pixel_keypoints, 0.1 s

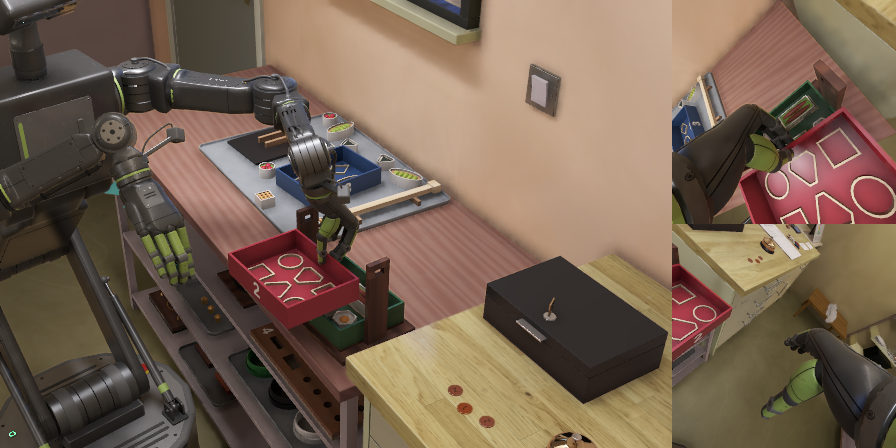R -279 57 1468, -1 84 54, 65 41 -64, 96, tips 15 -12 123, 21 106 124, 4 106 125, -13 107 122, -28 104 102. L -16 66 1680, -30 89 33, -79 -4 -61, 2, tips 14 -36 124, 23 -53 125, 5 -53 125, -10 -43 56, -22 -42 51. Base. Camera 1108, 0 -84 -54

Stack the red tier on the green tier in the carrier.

R326456500 L510485510487568511494568509t501485495i499506498m500508496r500500500l501501501 B500500500
